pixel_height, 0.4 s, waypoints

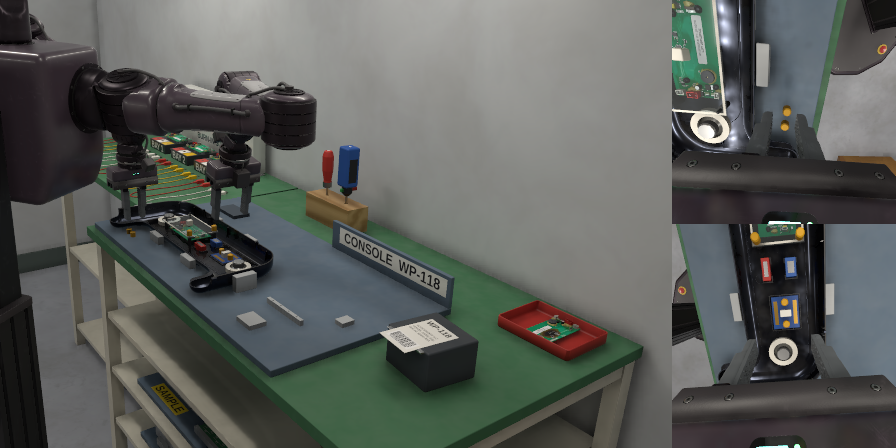R -214 519 1486, -10 98 14, 80 0 61, 62. L -470 587 1632, 0 100 0, -80 0 -60, 26. Base. Camera 664, 1 34 94, 100 -4 0

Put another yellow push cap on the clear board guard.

R230210145 L132230029500500500500 B500500500
